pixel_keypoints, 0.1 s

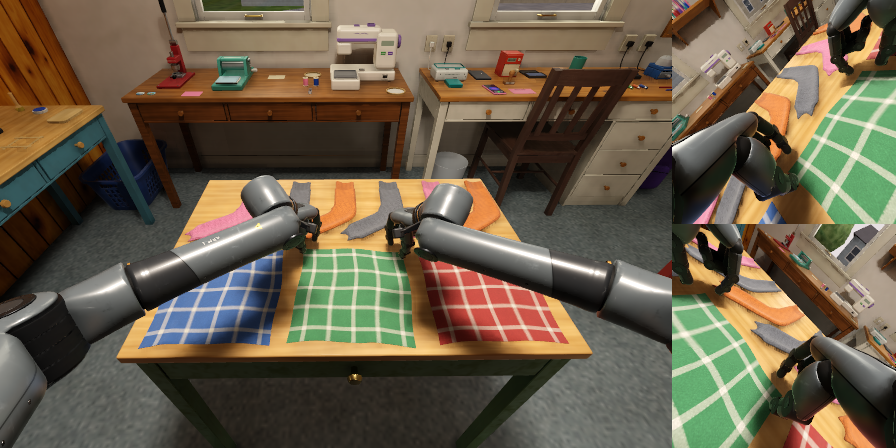R 150 53 753, 0 75 66, -29 -64 71, 16, tips 17 24 124, 26 69 125, 6 44 75, -13 40 67. L -70 42 758, 0 75 67, -39 61 -69, 16, tips 17 -24 124, 26 -69 125, 6 -44 75, -13 -40 67. Base. Head -5 41. Camera 688, 0 -75 -66

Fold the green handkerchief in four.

R568476506564543502557525509t500500500i500500500m500500499r500500500 L467469506466536502475518508t500500500i500500500m500500499r500500499
